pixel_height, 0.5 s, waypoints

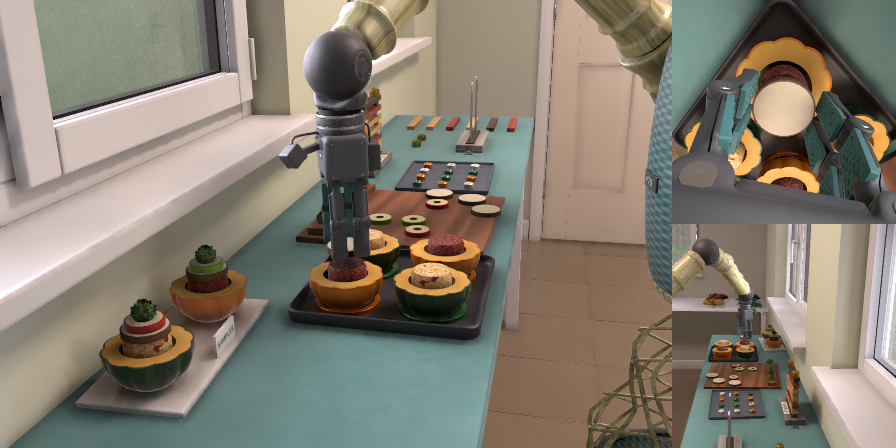R 2 328 914, 1 100 0, -17 0 99, 54. Camera 431, -1 32 95, 100 4 0

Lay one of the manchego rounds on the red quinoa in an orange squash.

R343242097499500501499
